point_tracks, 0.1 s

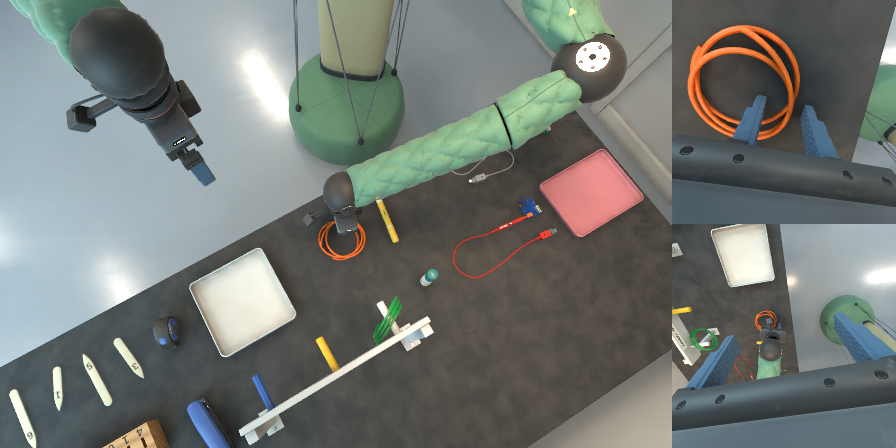R -221 -114 652, 1 29 96, -56 -79 24, 110. L 16 -6 1137, 0 29 96, -22 -93 29, 42. Camera 1896, 0 -29 -96
0: (152.7, 100.7, 0.538)
1: (207.2, 179.4, 0.637)
2: (164.9, 113.6, 0.668)
10: (342.0, 205.2, 1.022)
11: (338.7, 209.7, 1.145)
12: (344.1, 231.9, 1.128)

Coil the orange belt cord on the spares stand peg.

0: (152.6, 100.8, 0.538)
1: (207.1, 179.5, 0.637)
2: (164.8, 113.7, 0.668)
10: (341.9, 204.9, 1.023)
11: (340.4, 216.6, 1.141)
12: (342.3, 224.4, 1.134)
